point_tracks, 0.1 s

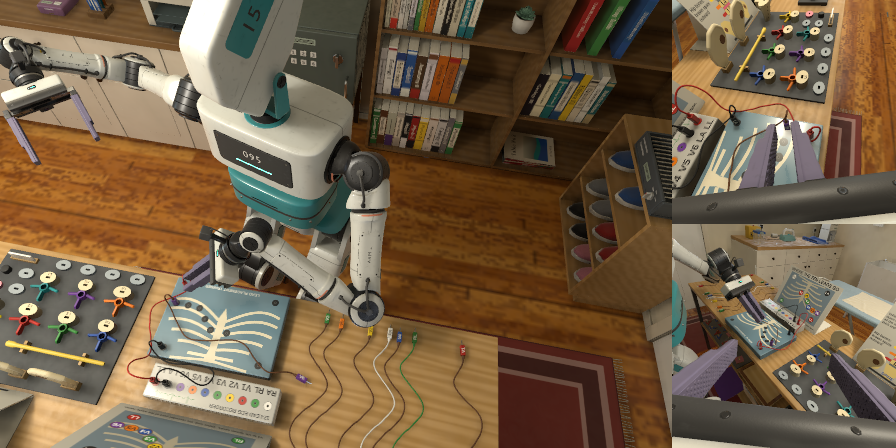R -646 -184 1038, 49 87 -2, -83 46 -31, 128. L -363 144 1077, -73 46 50, -17 -84 52, 20. Base. Camera 1145, 2 -53 -84
0: (40.8, 102.6, 1.040)
1: (95.9, 133.7, 1.061)
2: (32.5, 158.9, 1.015)
10: (217.3, 260.6, 1.017)
11: (188.7, 273.7, 1.088)
12: (188.7, 288.2, 1.067)
base: (0.000, 0.000, 0.000)

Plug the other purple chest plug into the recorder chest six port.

0: (40.9, 102.6, 1.040)
1: (95.9, 133.7, 1.061)
2: (32.6, 158.9, 1.015)
10: (218.1, 257.1, 0.983)
11: (191.5, 270.8, 1.060)
12: (191.0, 285.7, 1.039)
